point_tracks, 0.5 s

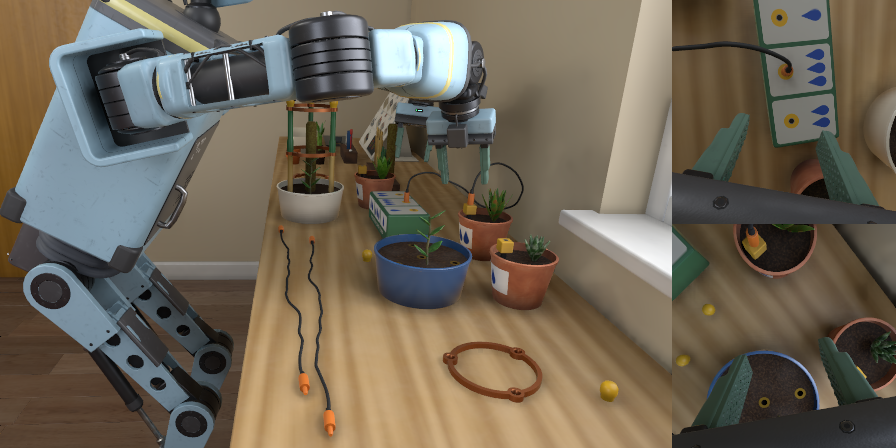R 237 -88 966, 19 84 50, 91 4 -40, 61. L 189 -171 1302, -16 99 7, -97 -16 17, 61. Base. Camera 418, 3 -95 -32
0: (459.3, 113.5, 0.905)
1: (441.9, 175.2, 0.982)
2: (486.2, 175.4, 0.949)
10: (419.3, 105.7, 1.294)
11: (395.2, 151.8, 1.308)
12: (427.6, 156.4, 1.295)
base: (0.000, 0.000, 0.000)

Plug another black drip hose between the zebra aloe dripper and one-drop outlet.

0: (461.9, 102.4, 0.877)
1: (440.4, 174.6, 0.916)
2: (488.4, 172.3, 0.894)
10: (419.6, 92.5, 1.260)
11: (395.0, 139.1, 1.307)
12: (427.4, 143.6, 1.303)
